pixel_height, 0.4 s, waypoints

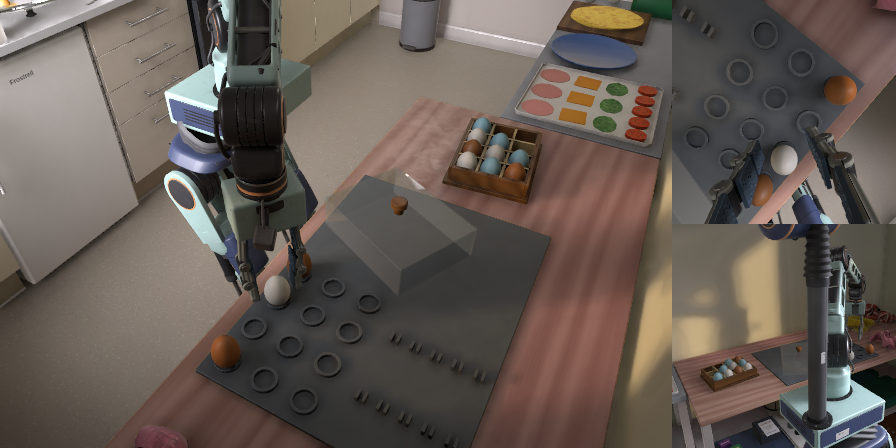R -91 595 531, 0 100 1, -93 1 -38, 52. Base. Camera 720, 0 67 74, 100 0 0

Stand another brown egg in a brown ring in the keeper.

R219325098499500501500
